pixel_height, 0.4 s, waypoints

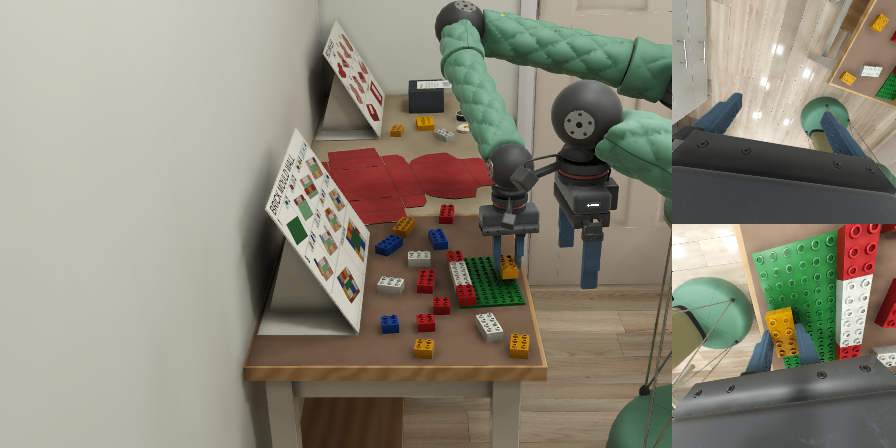R 295 850 1548, 0 100 0, -100 0 -3, 30. L 298 583 1063, 0 100 0, -1 0 100, 110. Camera 894, -3 43 90, 100 6 0

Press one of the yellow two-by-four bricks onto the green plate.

R507263040500500500490 L577257312500500500500
